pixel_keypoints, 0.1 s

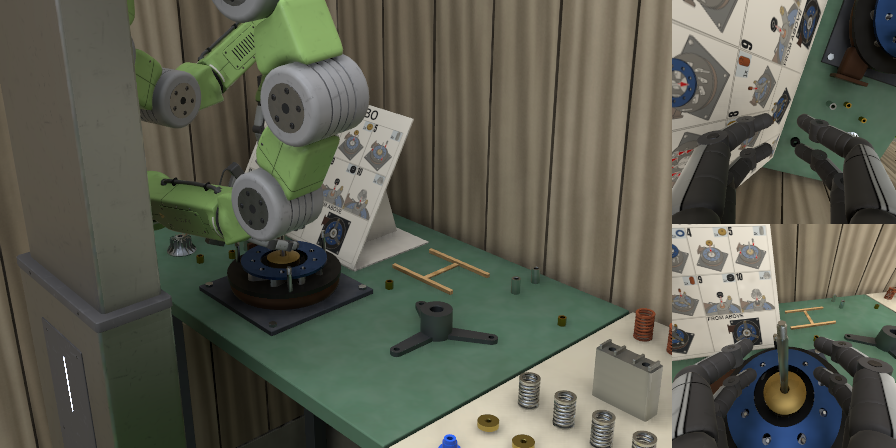R -91 4 1624, 81 16 56, 49 33 -81, 64, tips 18 -40 147, 18 40 147, -18 41 147, -18 -40 146. L -107 -158 1855, 3 92 39, -58 34 -74, 25, tips 19 21 147, 18 -20 147, -18 -21 147, -18 21 147. Base. Camera 773, -3 -92 -40

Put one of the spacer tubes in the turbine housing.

R400445496447452497471476494t500500500i500500500m500499500r500501500 L442292500440384501452377499i500500500m500500500r500500500 B500500500
